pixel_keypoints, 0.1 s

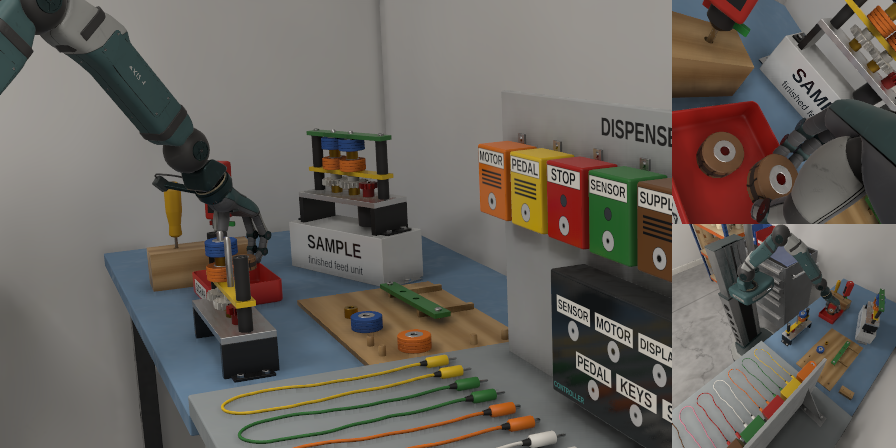R -167 60 1872, 6 98 20, 67 -19 72, 42, tips 15 18 125, 22 75 125, 4 75 125. Base. Camera 1320, -6 -98 -20

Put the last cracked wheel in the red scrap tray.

R398454500394560503413551497t501517497i499489498m500494499 B500500500
